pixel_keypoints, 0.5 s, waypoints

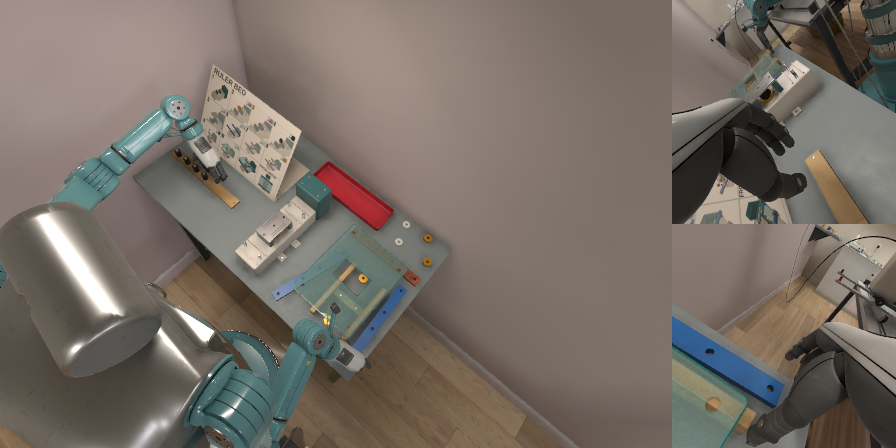R 49 364 1044, 9 25 96, 77 59 -23, 64, tips 15 -7 124, 15 101 125, 6 44 74. L -379 -155 1146, -7 44 89, -75 -61 24, 34, tips 15 -22 124, 24 -72 125, 6 -72 125. Base. Camera 1120, 7 -44 -90

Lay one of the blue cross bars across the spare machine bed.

R513698510503677509528709508t500500500i500501500m500500500 L368388500370415501384433499t500500500i500500499m500500500 B500500500
